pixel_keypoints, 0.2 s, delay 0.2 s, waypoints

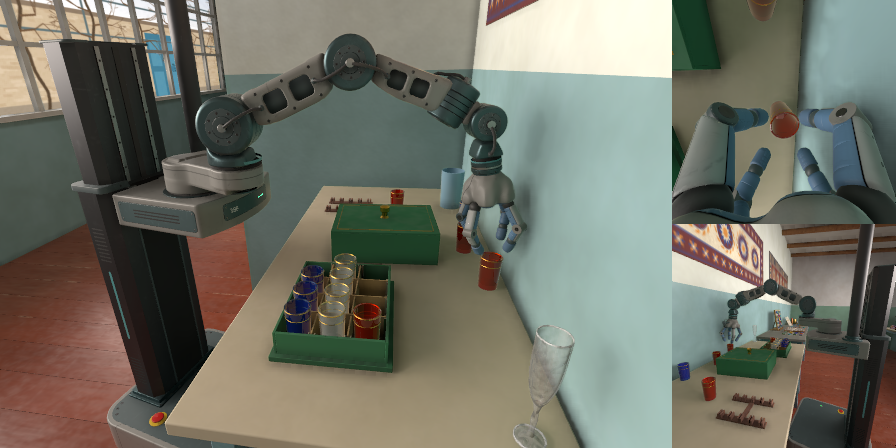R 344 37 834, 19 92 35, 58 19 -79, 62, tips 0 -41 157, 40 0 157, 0 41 157, -40 0 157. Base. Camera 481, -2 -92 -39

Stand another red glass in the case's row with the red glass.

R651462509636530511672544505i501500500m500500500r500500500 B501500500
